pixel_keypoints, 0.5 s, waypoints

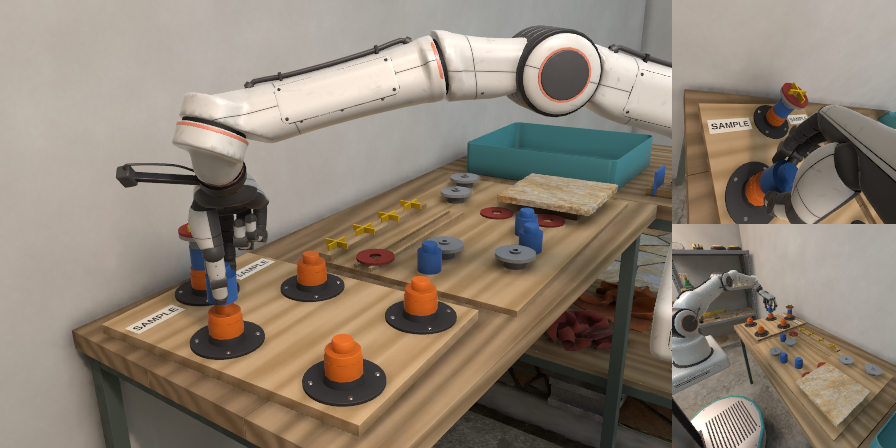R -173 85 1012, 4 94 34, -12 -33 94, 38, tips 22 33 177, 34 92 178, 9 93 178, -15 61 79, -31 59 73. Base. Camera 1355, -4 -94 -34

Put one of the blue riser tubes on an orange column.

R377481504384602511386584497t501512498i499492498m500495498r500501500l501500500 B500500500
